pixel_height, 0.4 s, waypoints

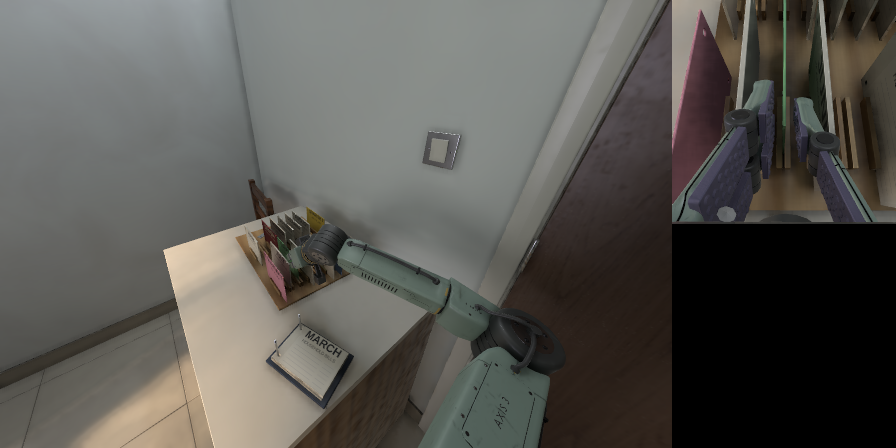R -125 443 547, -44 65 61, 81 -1 59, 14. Base. Camera 550, 0 50 86, 100 0 0

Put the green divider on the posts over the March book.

R295259103500500500500
